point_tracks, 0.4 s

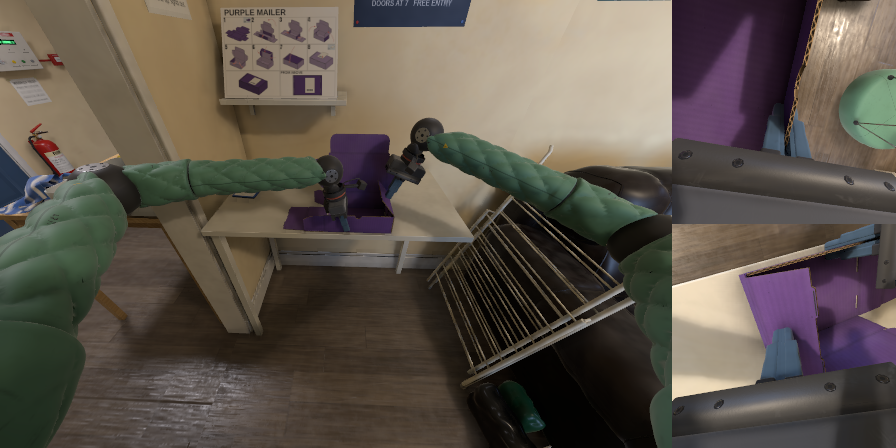R 179 -100 752, -36 72 59, -93 -31 -19, 0. L 35 9 758, 28 76 58, -5 62 -78, 3. Base. Camera 501, 0 -79 -62
0: (408.2, 161.6, 0.681)
1: (391.0, 194.3, 0.753)
2: (385.7, 192.2, 0.750)
10: (335.5, 196.1, 0.688)
11: (345.2, 227.8, 0.749)
12: (345.3, 223.6, 0.767)
base: (0.000, 0.000, 0.000)

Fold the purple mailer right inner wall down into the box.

0: (389.8, 164.1, 0.688)
1: (387.1, 197.6, 0.762)
2: (381.1, 197.4, 0.763)
10: (335.6, 198.6, 0.693)
11: (345.3, 229.7, 0.755)
12: (345.4, 226.0, 0.771)
